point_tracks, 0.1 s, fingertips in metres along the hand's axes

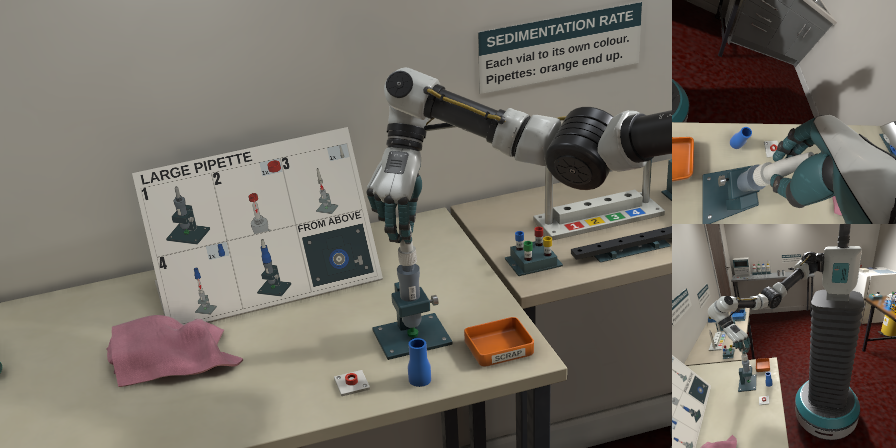R 115 13 1743, 10 86 49, -40 49 -78, 13, tips 14 33 124, 24 61 125, 6 61 125, -10 43 56, -22 42 51. Base. Camera 1910, -10 -86 -50
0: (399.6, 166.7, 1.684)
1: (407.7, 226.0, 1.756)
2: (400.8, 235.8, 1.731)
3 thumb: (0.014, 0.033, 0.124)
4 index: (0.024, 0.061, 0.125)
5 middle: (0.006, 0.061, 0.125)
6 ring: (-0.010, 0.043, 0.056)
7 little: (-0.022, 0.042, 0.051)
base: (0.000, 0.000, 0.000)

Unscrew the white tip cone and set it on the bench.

0: (399.1, 160.4, 1.678)
1: (406.0, 222.0, 1.745)
2: (401.7, 228.0, 1.729)
3 thumb: (0.015, 0.046, 0.120)
4 index: (0.023, 0.055, 0.123)
5 middle: (0.005, 0.054, 0.122)
7 little: (-0.021, 0.041, 0.051)
